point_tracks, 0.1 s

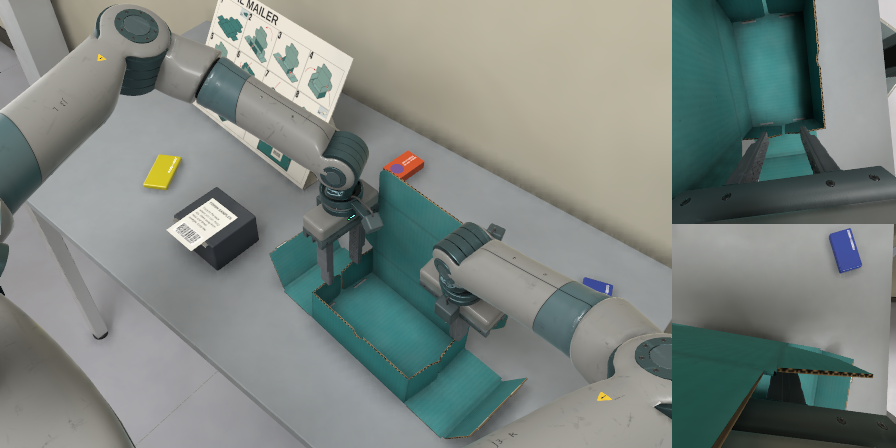R 203 177 1108, 12 52 85, 69 57 -44, 0. L 10 75 1202, 1 66 75, -74 51 -44, 58. Base. Camera 1038, -1 -66 -75
0: (460.6, 298.9, 1.006)
1: (452.8, 326.0, 1.112)
2: (462.2, 333.7, 1.103)
10: (340.4, 220.7, 1.112)
11: (324.4, 276.9, 1.185)
12: (356.1, 253.5, 1.219)
base: (0.000, 0.000, 0.000)

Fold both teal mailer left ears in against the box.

0: (461.9, 301.6, 0.991)
1: (451.0, 329.5, 1.097)
2: (460.6, 337.6, 1.088)
10: (343.9, 227.9, 1.116)
11: (328.1, 283.8, 1.189)
12: (359.7, 259.7, 1.224)
